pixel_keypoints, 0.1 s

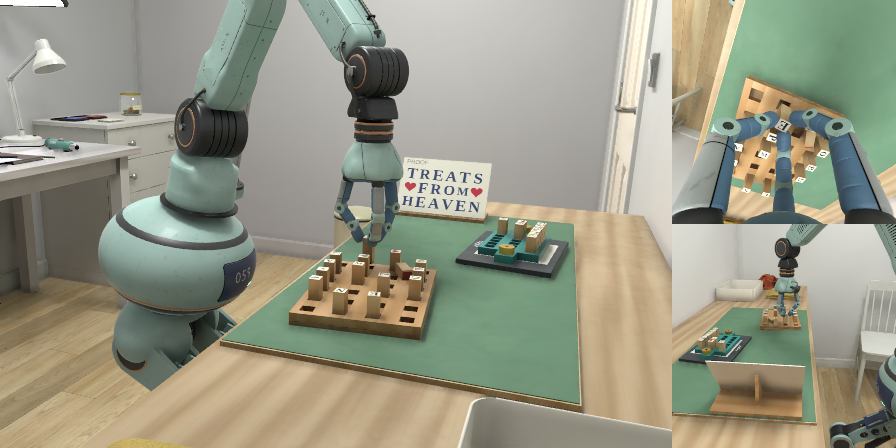R 53 18 1023, -2 97 24, 94 11 -32, 17, tips 0 -16 146, 14 8 146, -15 8 146. Base. Camera 345, 3 -97 -24

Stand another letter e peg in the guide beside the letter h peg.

R537372493528484491541487496t500501500i497499499m503499499
